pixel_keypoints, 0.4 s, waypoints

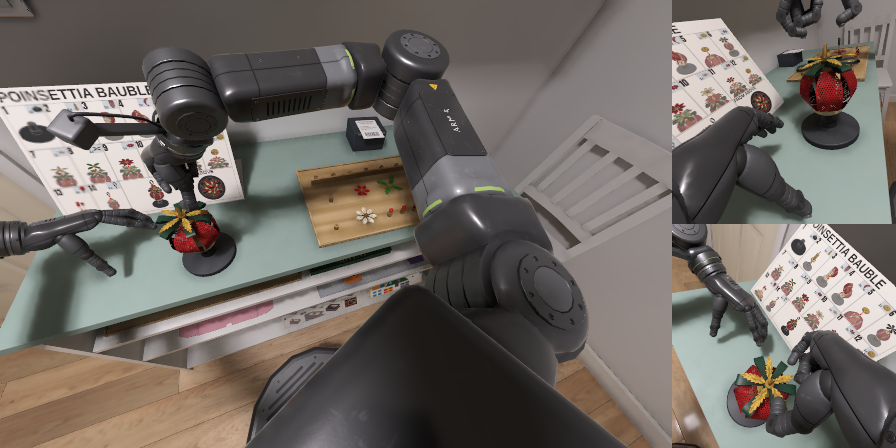R -289 -41 410, -15 75 64, -78 -49 39, 29, tips 16 16 107, 16 77 108, 6 43 74, -10 40 66, -21 39 59. L -443 50 484, 48 53 70, -48 82 -30, 96, tips 15 12 123, 21 -106 124, 4 -106 125, -13 -107 122, -28 -104 102. Base. Head -43 49. Camera 1308, 7 -60 -80

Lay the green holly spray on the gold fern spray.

R318365495348472499336456494t515508502i500511504m500500509r500500503l500500500 L221487501274568500315500502 B500500500
